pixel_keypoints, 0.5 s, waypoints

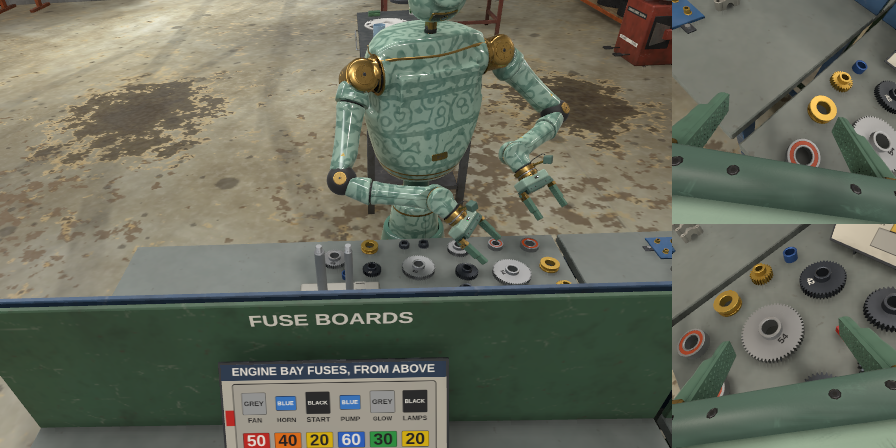R 449 69 1401, 73 69 -2, -53 55 -65, 110. L 669 -46 1492, 48 85 -21, -82 36 -44, 110. Base. Camera 1018, -5 -80 -60

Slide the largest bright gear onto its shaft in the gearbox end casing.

R621492500 L691429500 B538557521
